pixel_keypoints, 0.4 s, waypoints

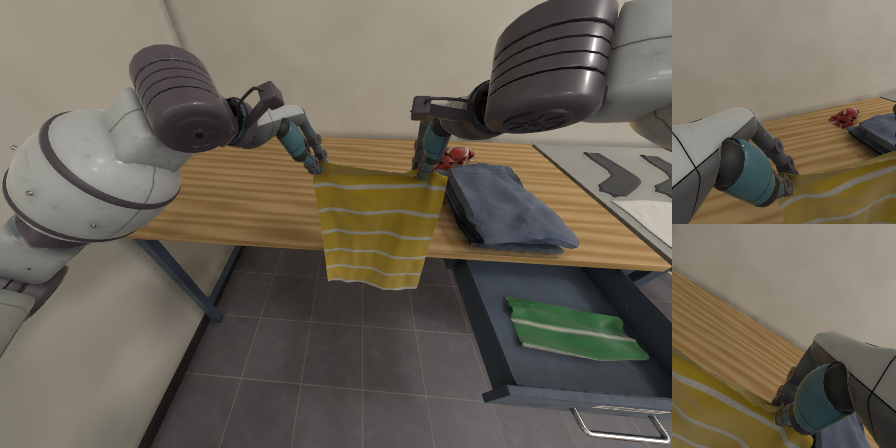R 173 -114 454, -1 54 84, 8 -84 54, 0, tips 18 48 154, 30 60 154, 6 64 154. L -42 -124 470, 47 52 72, -8 83 -55, 0, tips 21 -54 153, 35 -65 155, 5 -59 154. Base. Head 5 45. Camera 1328, 0 -71 -71

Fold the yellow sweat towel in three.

R596357662576431630575422627t507534486i498481492m501490495 L454361646484427626484419623t503471487i494520491m502509495 B500500500
